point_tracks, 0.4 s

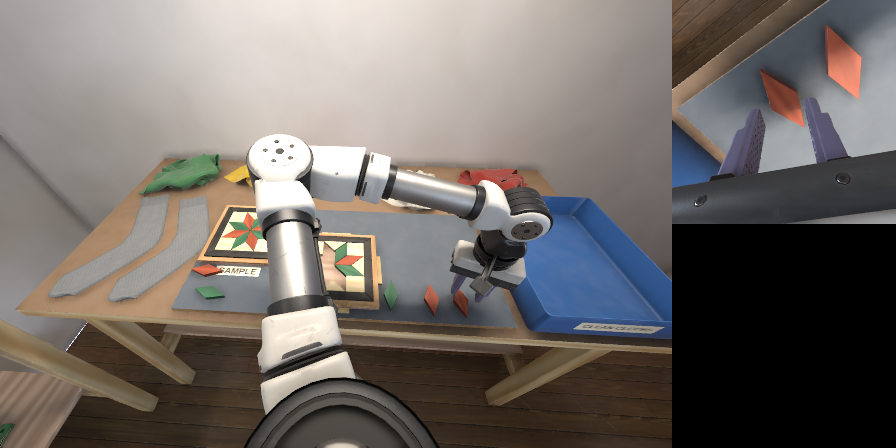R 277 143 551, 0 70 71, -92 -28 28, 37. Base. Camera 545, 0 -71 -71
0: (490.1, 255.7, 0.466)
1: (480.7, 295.6, 0.543)
2: (451.9, 286.0, 0.559)
base: (0.000, 0.000, 0.000)

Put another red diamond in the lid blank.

0: (486.4, 261.2, 0.477)
1: (477.9, 299.9, 0.554)
2: (449.7, 290.4, 0.570)
